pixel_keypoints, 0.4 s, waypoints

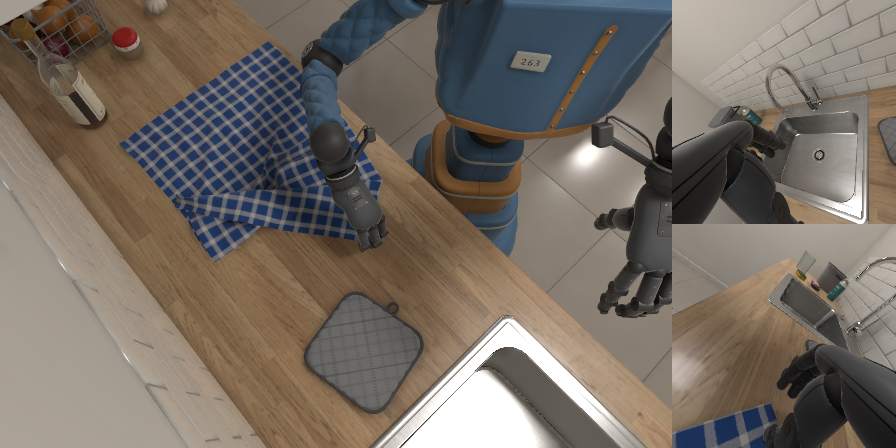R 61 3 1015, 1 40 92, 54 77 -34, 44, tips 16 17 124, 26 77 125, 6 77 125, -15 77 121. L 366 54 653, 0 39 92, 7 -92 39, 96, tips 17 13 122, 29 -105 124, 6 -107 125, -18 -107 121. Camera 990, 0 -38 -92

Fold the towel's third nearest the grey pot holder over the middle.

R529472535519494530534524532t500500500i500500500m500500500r500500500 L825508500t500500500i500498500m500500500r500501500
